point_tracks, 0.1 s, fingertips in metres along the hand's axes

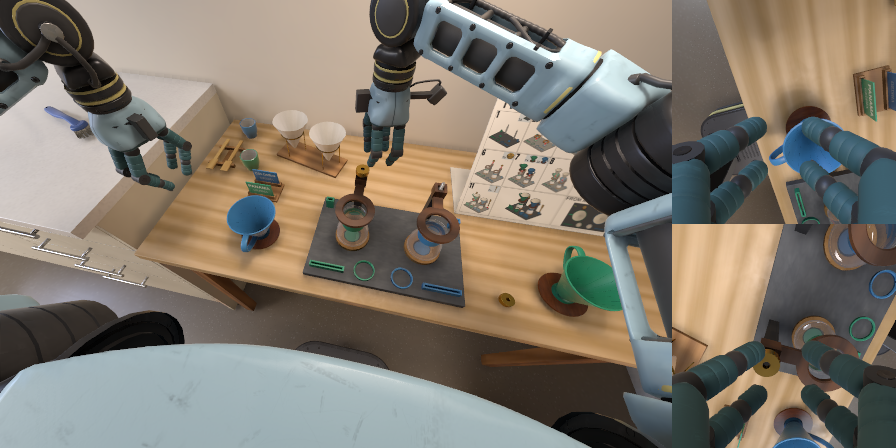R 86 -143 469, 0 55 83, 9 83 -55, 25, tips 19 -21 131, 19 21 131, -19 21 131, -19 -21 131. L -307 -94 430, 0 54 84, 45 -75 48, 24, tips 19 20 131, 19 -20 131, -19 -20 131, -19 20 131. Base. Head 12 57. Camera 1338, 0 -54 -84
0: (388.9, 90.6, 0.369)
1: (375.5, 144.6, 0.482)
2: (379.8, 159.5, 0.457)
3 thumb: (0.019, -0.021, 0.131)
4 index: (0.019, 0.021, 0.131)
5 middle: (-0.019, 0.021, 0.131)
6 ring: (-0.019, -0.021, 0.131)
10: (116.5, 110.6, 0.329)
11: (177.4, 164.4, 0.441)
12: (158.4, 179.9, 0.420)
13 thumb: (0.019, 0.020, 0.131)
14 index: (0.019, -0.020, 0.131)
15 middle: (-0.019, -0.020, 0.131)
16 ring: (-0.019, 0.020, 0.131)
base: (0.000, 0.000, 0.000)
head: (0.202, 1.001)

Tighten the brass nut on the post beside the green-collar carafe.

0: (371.9, 97.6, 0.392)
1: (359.0, 147.4, 0.504)
2: (369.7, 160.7, 0.482)
10: (118.2, 113.5, 0.332)
11: (177.6, 166.1, 0.444)
12: (159.5, 181.9, 0.423)
